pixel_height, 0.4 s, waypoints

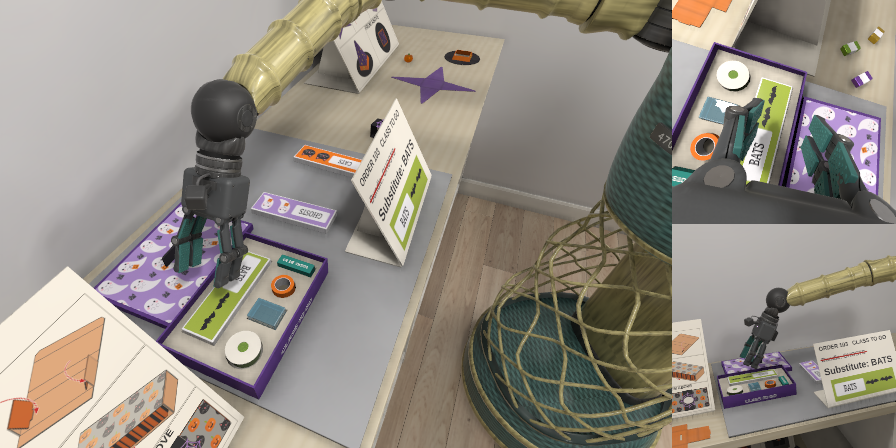R -205 461 365, -21 85 -48, -92 0 40, 61. Base. Camera 561, -1 71 70, 100 2 0

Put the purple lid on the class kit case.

R166231107497498501483 B500500500
